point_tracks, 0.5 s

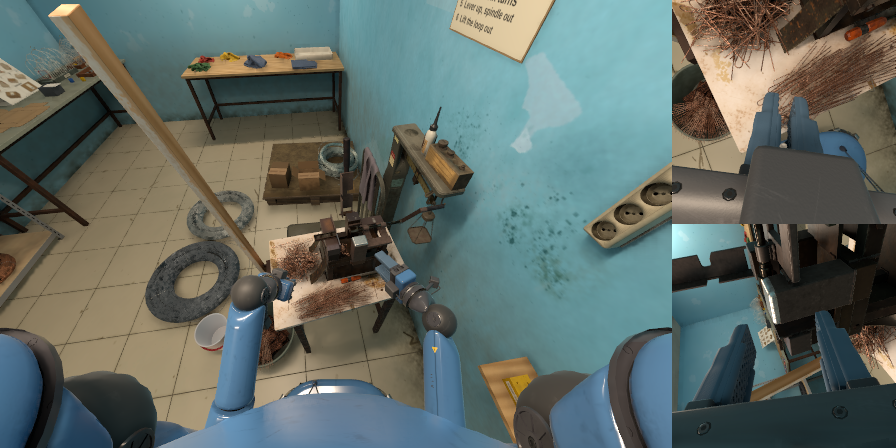R 137 118 697, -47 -49 74, 12 79 60, 50. L -147 184 709, 17 16 97, 94 26 -21, 11. Base. Head 0 50. Camera 907, 0 -64 -77
0: (407.2, 289.0, 0.608)
1: (379.6, 253.4, 0.676)
2: (379.8, 269.3, 0.718)
10: (270.5, 286.2, 0.593)
11: (292.2, 283.4, 0.706)
12: (283.4, 280.3, 0.713)
base: (0.000, 0.000, 0.000)
head: (-0.001, 0.878)

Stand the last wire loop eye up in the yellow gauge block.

0: (407.5, 289.2, 0.607)
1: (379.9, 253.6, 0.675)
2: (380.0, 269.4, 0.717)
10: (270.7, 286.4, 0.592)
11: (291.6, 283.2, 0.706)
12: (284.3, 280.6, 0.712)
base: (-0.004, -0.002, -0.175)
